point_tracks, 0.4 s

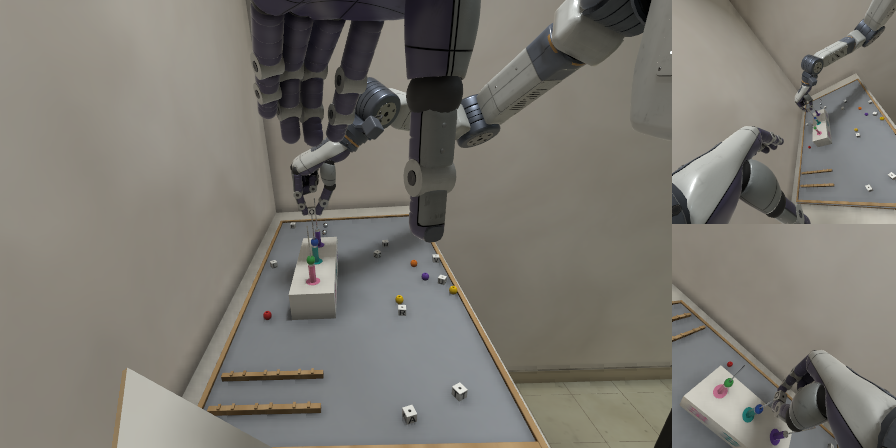R -48 -30 649, -6 91 41, -99 -2 -11, 3, tips 15 34 124, 16 58 126, 7 45 62, -10 43 56, -22 42 51. L 18 -37 199, -4 80 60, 41 56 -72, 96, tips 15 12 123, 21 -106 124, 4 -106 125, -13 -107 122, -28 -104 102. Base. Camera 408, -7 -92 -39
0: (312.4, 144.8, 0.600)
1: (316.1, 207.6, 0.650)
2: (304.3, 207.3, 0.648)
3: (0.015, 0.034, 0.124)
4: (0.016, 0.058, 0.126)
5: (0.007, 0.045, 0.062)
6: (-0.010, 0.043, 0.056)
7: (-0.022, 0.042, 0.051)
10: (397.4, -130.5, 0.127)
11: (425.2, 213.2, 0.157)
12: (327.5, 125.7, 0.241)
13: (0.015, 0.012, 0.123)
14: (0.021, -0.106, 0.124)
15: (0.004, -0.106, 0.125)
16: (-0.013, -0.107, 0.122)
17: (-0.028, -0.104, 0.102)
base: (0.000, 0.000, 0.000)

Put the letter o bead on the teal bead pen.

0: (314.2, 162.9, 0.630)
1: (317.1, 224.3, 0.666)
2: (307.0, 224.1, 0.664)
3: (0.016, 0.044, 0.121)
4: (0.018, 0.046, 0.122)
5: (0.007, 0.045, 0.063)
7: (-0.021, 0.041, 0.051)
10: (397.8, -130.3, 0.128)
11: (425.5, 212.5, 0.157)
12: (327.8, 125.4, 0.241)
